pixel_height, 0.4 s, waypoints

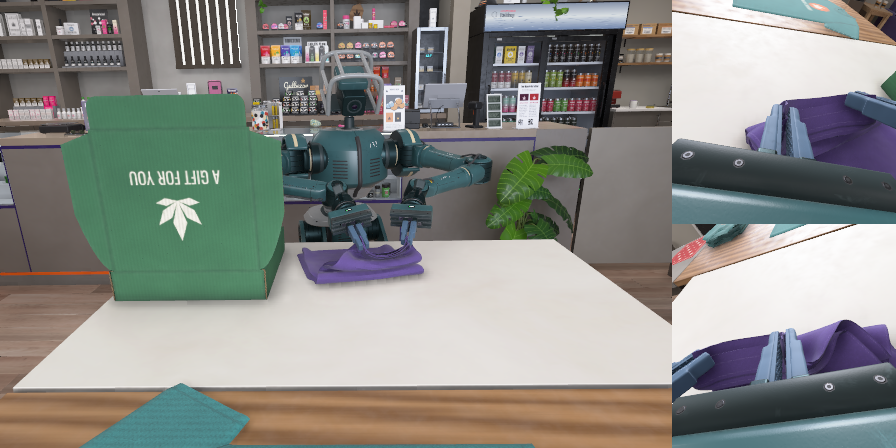R 61 384 1047, 31 43 -85, -95 15 -27, 7. L 177 384 1073, -25 40 -88, -96 1 28, 7. Base. Camera 472, -1 30 95, 100 2 0

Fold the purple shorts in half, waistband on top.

R360241086500500500501 L404236087500500501499 B500500500
